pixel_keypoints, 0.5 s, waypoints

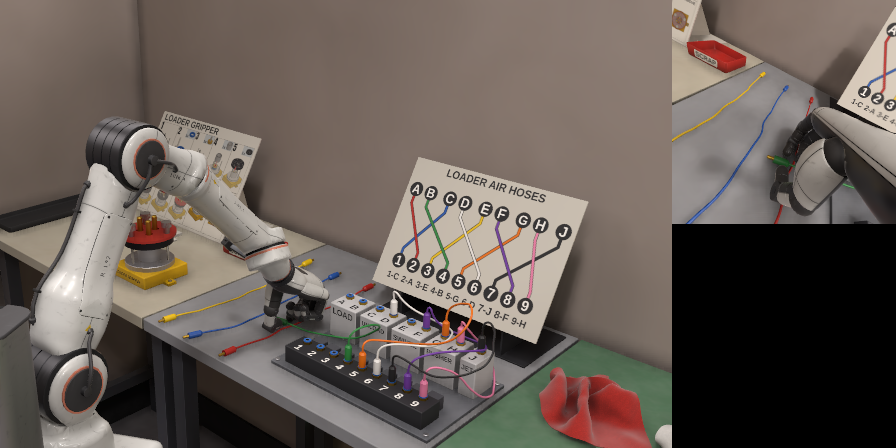R -114 223 1872, -19 85 49, 65 -26 72, 8, tips 24 46 154, 25 88 157, 9 61 105, -14 57 93, -31 56 84. Base. Camera 890, 2 -93 -36

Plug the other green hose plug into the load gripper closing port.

R457583500444652502451648499t500506500i501493500m500500500r500500500l500500500 B500500500
